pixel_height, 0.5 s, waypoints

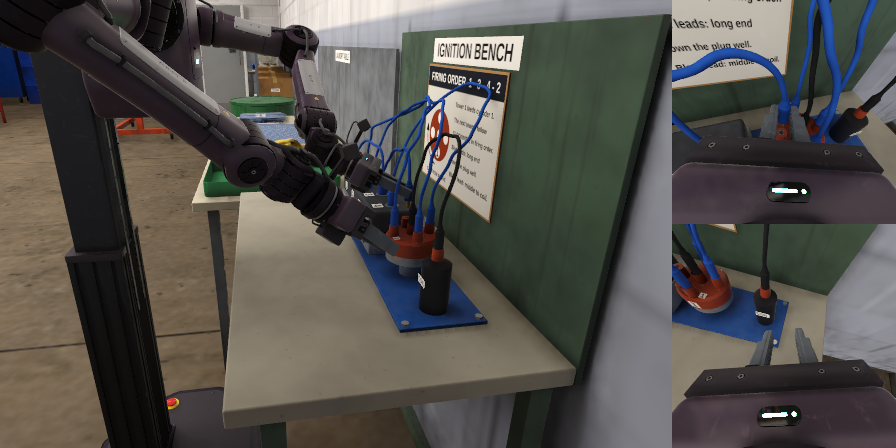R 80 309 685, 75 63 20, 42 -21 -89, 32. L 153 299 954, 90 41 -16, -18 0 -98, 15. Base. Camera 487, 0 37 93, 100 0 0

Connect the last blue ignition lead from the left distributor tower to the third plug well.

R383244178500500500500 L403192182500500500485 B500500500
